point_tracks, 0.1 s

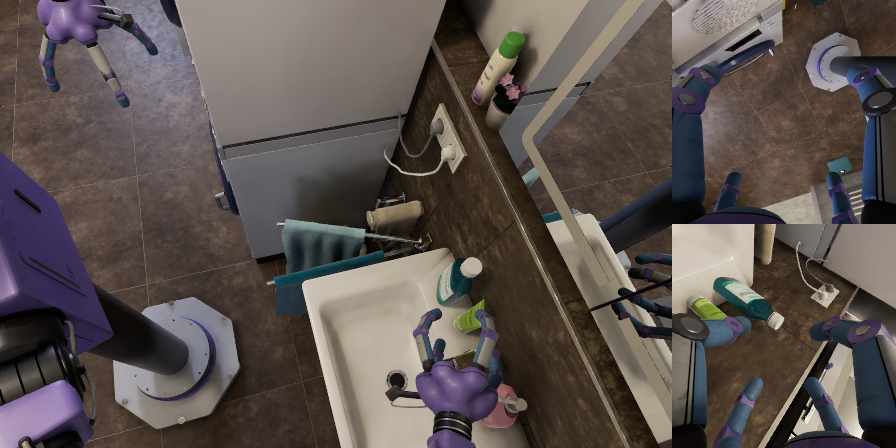R 243 209 816, 29 -61 73, 43 -60 -67, 105, tips 0 -68 179, 57 0 179, 0 57 179, -57 0 179. L -515 -351 934, -7 42 91, 54 78 -32, 195, tips 0 110 179, 110 0 179, 0 -110 179, -110 0 179. Camera 1958, 7 -42 -91
0: (455.1, 386.2, 0.728)
1: (440.9, 343.9, 0.859)
2: (481.4, 315.9, 0.774)
3: (0.000, -0.068, 0.179)
4: (0.057, 0.000, 0.179)
5: (0.000, 0.057, 0.179)
6: (-0.057, 0.000, 0.179)
10: (77.1, 18.7, 0.826)
11: (121.6, 98.3, 0.900)
12: (86.0, 34.1, 0.968)
13: (0.000, 0.110, 0.179)
14: (0.110, 0.000, 0.179)
15: (0.000, -0.110, 0.179)
16: (-0.110, 0.000, 0.179)

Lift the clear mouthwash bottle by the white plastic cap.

0: (443.2, 379.7, 0.764)
1: (444.2, 330.4, 0.875)
2: (481.7, 321.3, 0.792)
3: (0.000, -0.056, 0.179)
4: (0.045, 0.000, 0.179)
5: (0.000, 0.045, 0.179)
6: (-0.045, 0.000, 0.179)
10: (76.8, 18.8, 0.825)
11: (121.4, 98.3, 0.900)
12: (85.8, 34.1, 0.968)
